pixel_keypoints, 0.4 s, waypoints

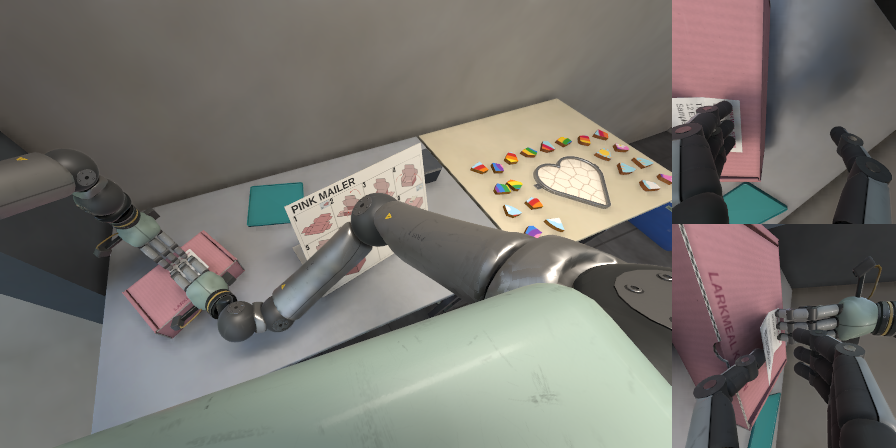R -368 125 652, -74 -30 60, -27 -69 -67, 31, tips 0 -29 144, 23 18 146, 0 19 146, -23 18 147. L -493 64 721, -5 52 86, -80 -54 27, 113, tips 0 65 145, 23 -65 146, 0 -66 146, -23 -67 146. Base. Head -17 56. Camera 734, 0 -55 -83

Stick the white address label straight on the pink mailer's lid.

R377604500361579496350565505t500509500i500501501m500500500r500500500 L304508517314519508341556524t500500500i500505502m500508502r500511502 B500500500 E501500
